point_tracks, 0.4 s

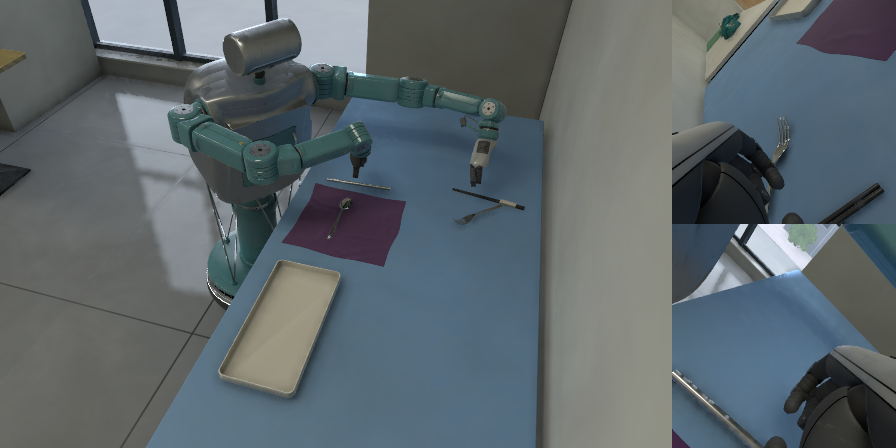R 71 -166 1724, 0 75 66, 24 -64 73, 15, tips 17 26 106, 17 68 108, 6 43 74. L 435 -131 1686, 5 77 64, 34 -61 72, 15, tips 17 -26 106, 17 -68 108, 6 -44 74. Base. Camera 1060, 0 -76 -66
0: (358.4, 138.9, 1.645)
1: (356.1, 174.1, 1.711)
2: (358.3, 167.9, 1.737)
3: (0.017, 0.026, 0.106)
4: (0.017, 0.068, 0.108)
5: (0.006, 0.043, 0.074)
10: (478.7, 148.2, 1.609)
11: (474.8, 178.0, 1.698)
12: (473.1, 184.3, 1.673)
13: (0.017, -0.026, 0.106)
14: (0.017, -0.068, 0.108)
15: (0.006, -0.044, 0.074)
base: (0.000, 0.000, 0.000)

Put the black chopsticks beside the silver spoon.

0: (358.6, 139.0, 1.650)
1: (356.3, 174.1, 1.716)
2: (358.6, 168.0, 1.742)
5: (0.006, 0.044, 0.074)
10: (479.1, 148.7, 1.612)
11: (475.7, 178.3, 1.701)
12: (473.9, 184.7, 1.676)
13: (0.017, -0.025, 0.106)
14: (0.018, -0.068, 0.108)
